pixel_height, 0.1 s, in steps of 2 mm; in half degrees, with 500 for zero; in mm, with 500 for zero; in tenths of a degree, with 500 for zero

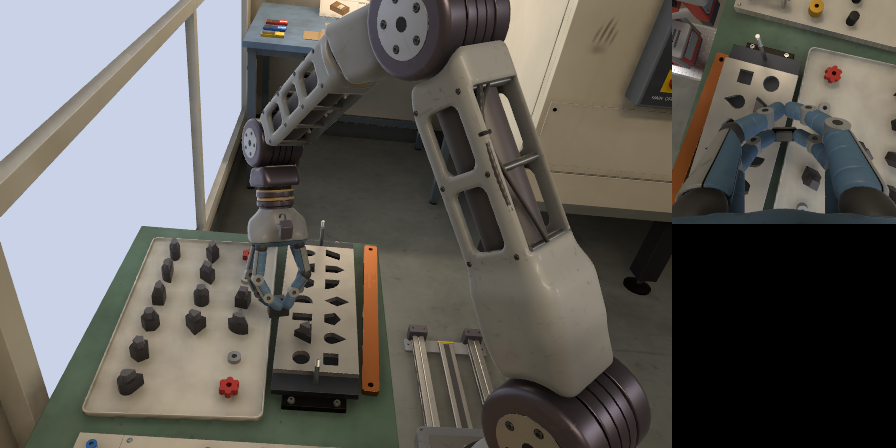R -31 597 656, 13 88 -45, -96 -1 -28, 0, tips 19 -5 146, 18 8 146, -18 18 147, -18 -18 147. Base. Camera 1518, 6 56 83, 100 -10 0

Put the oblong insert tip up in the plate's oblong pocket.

R297294459500523500500t500502499i500496498m500494498r500506498
